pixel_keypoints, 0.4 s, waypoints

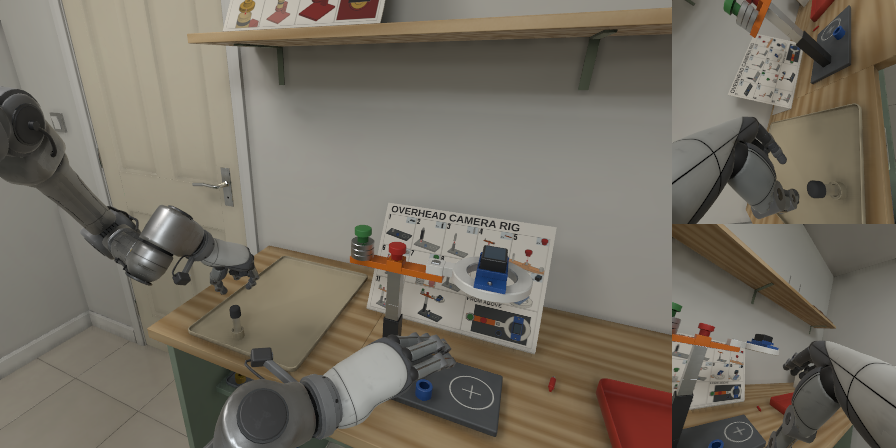R 93 208 538, 49 39 78, 75 -64 -16, 104, tips 9 -10 133, 25 112 135, 6 113 135, -11 113 131. L -228 146 872, -14 70 70, -92 17 -35, 24, tips 14 -23 134, 16 -79 135, 7 -47 80, -11 -43 72. Base. Camera 624, -1 -92 -38

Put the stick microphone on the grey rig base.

R528703500531753500599679500t500500500i500500500m500500500r500500500 L396555512387605511409599513t499500500i500500500m500500499r500500500 B500500500
